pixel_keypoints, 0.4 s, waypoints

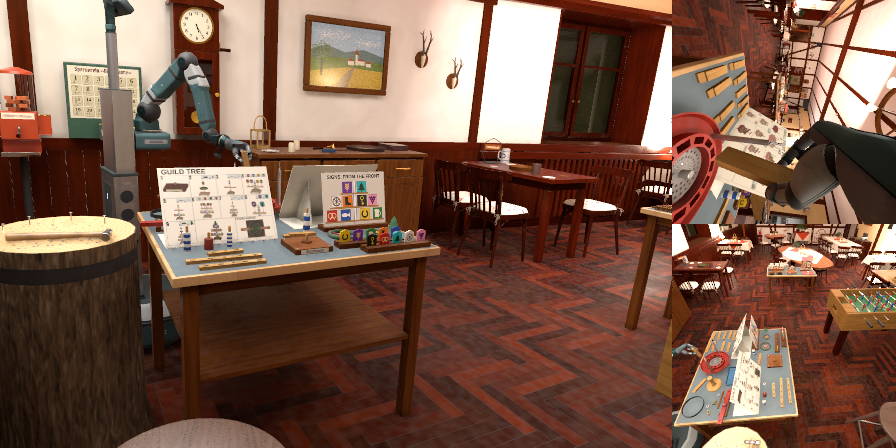R -426 -306 2312, 42 73 -54, 91 -30 30, 13, tips 13 25 125, 16 61 125, 7 45 63. Base. Camera 1311, 5 -97 -25

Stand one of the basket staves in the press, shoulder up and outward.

R402378499408403500411401499t501512497i501490497m500500500 B500500412
